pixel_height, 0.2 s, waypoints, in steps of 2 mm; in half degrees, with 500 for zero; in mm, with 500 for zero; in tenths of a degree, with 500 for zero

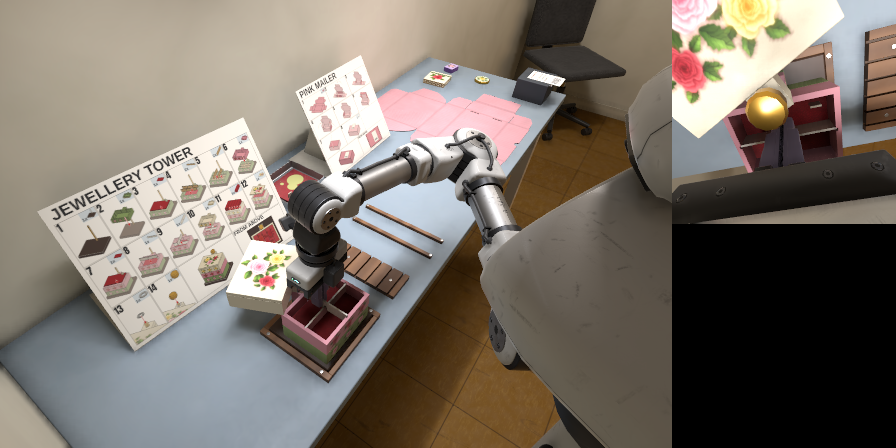R -23 635 466, 1 100 0, 59 0 81, 2. Base. Camera 1525, 1 69 72, 100 -1 0

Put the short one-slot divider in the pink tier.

R318298442500500500498 B500500500
